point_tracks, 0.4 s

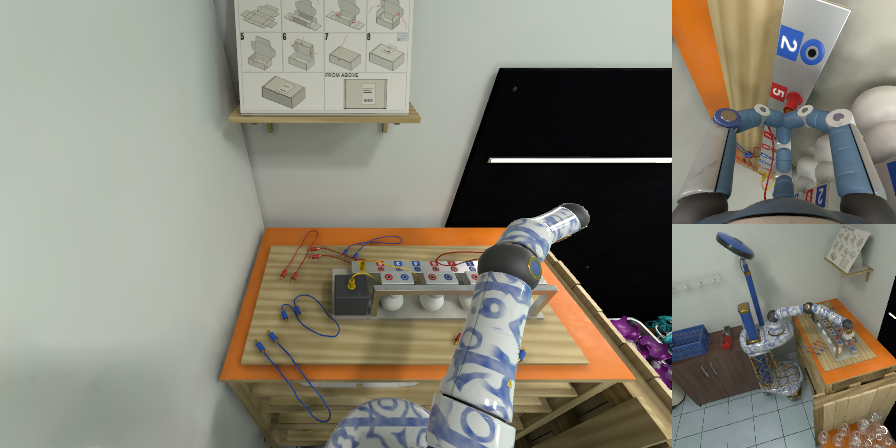R 505 120 858, -25 53 81, -29 75 -59, 0, tips 0 -7 133, 4 3 132, -6 3 133. Base. Head 0 40. Camera 1605, 0 -77 -64
0: (523.7, 242.6, 0.761)
1: (492.7, 257.8, 0.864)
2: (493.0, 263.0, 0.852)
3: (0.000, -0.007, 0.133)
4: (0.004, 0.003, 0.132)
5: (-0.006, 0.003, 0.133)
base: (0.000, 0.000, 0.000)
head: (0.002, 0.700)

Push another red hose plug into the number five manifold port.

0: (521.9, 246.0, 0.771)
1: (491.4, 260.7, 0.873)
2: (491.7, 266.0, 0.861)
3: (0.000, 0.001, 0.130)
4: (-0.003, -0.002, 0.128)
5: (0.003, -0.002, 0.128)
